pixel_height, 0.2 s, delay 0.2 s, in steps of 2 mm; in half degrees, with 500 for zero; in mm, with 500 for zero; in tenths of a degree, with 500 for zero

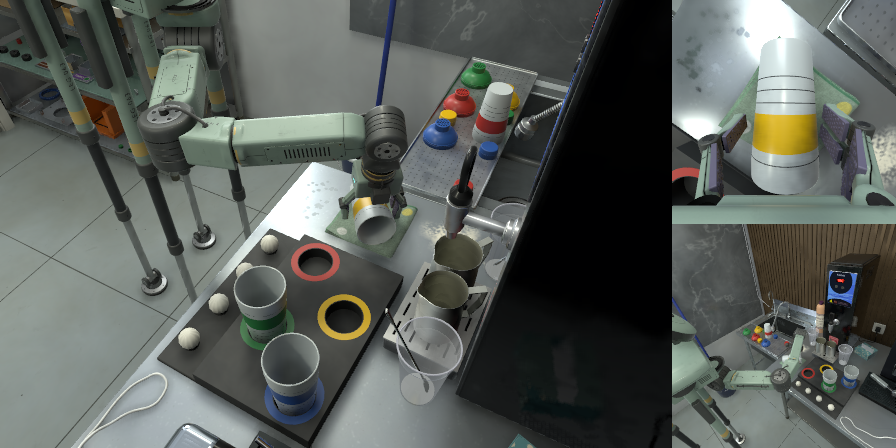R 70 734 721, -4 97 25, 99 0 16, 92. Base. Camera 1578, 0 73 68, 100 0 0

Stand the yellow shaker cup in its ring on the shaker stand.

R370213421528500505500 B500500500
